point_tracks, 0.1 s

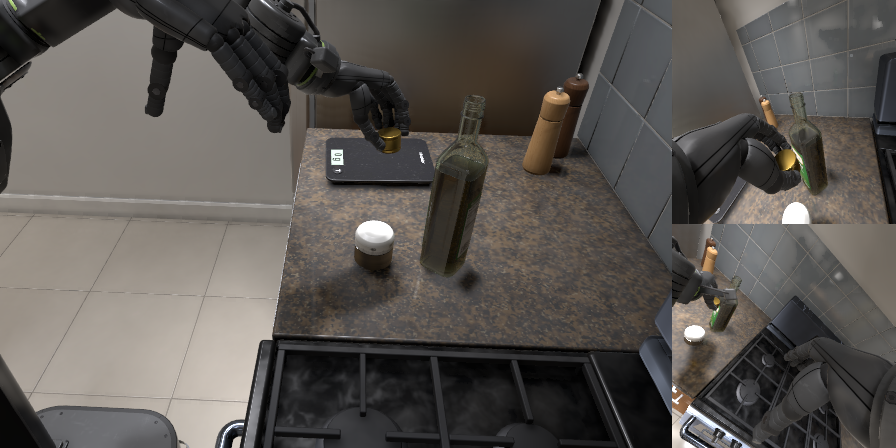R -97 -94 414, -2 78 62, 100 4 -1, 81, tips 13 -10 103, 18 89 104, 3 90 105, -11 90 102, -24 88 86. L 70 -116 674, 41 84 36, -72 54 -43, 27, tips 12 -20 105, 17 -60 106, 3 -60 106, -10 -54 102, -23 -56 92. Camera 570, 2 -78 -62
0: (192.9, -62.0, 0.339)
1: (152.7, 103.7, 0.414)
2: (277.2, 108.6, 0.413)
3: (0.013, -0.010, 0.103)
4: (0.018, 0.089, 0.104)
5: (0.003, 0.090, 0.105)
6: (-0.011, 0.090, 0.102)
7: (-0.024, 0.088, 0.086)
10: (352.5, 46.3, 0.631)
11: (376.3, 142.9, 0.664)
12: (400.8, 126.0, 0.685)
13: (0.012, -0.020, 0.105)
14: (0.017, -0.060, 0.106)
15: (0.003, -0.060, 0.106)
16: (-0.010, -0.054, 0.102)
17: (-0.023, -0.056, 0.092)

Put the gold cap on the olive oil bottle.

0: (192.9, -61.6, 0.339)
1: (152.8, 104.2, 0.414)
2: (277.4, 108.9, 0.413)
10: (386.6, -7.7, 0.596)
11: (414.6, 94.0, 0.634)
12: (430.9, 82.8, 0.648)
13: (0.012, -0.028, 0.104)
14: (0.017, -0.056, 0.105)
15: (0.003, -0.057, 0.104)
16: (-0.010, -0.053, 0.102)
17: (-0.023, -0.055, 0.092)
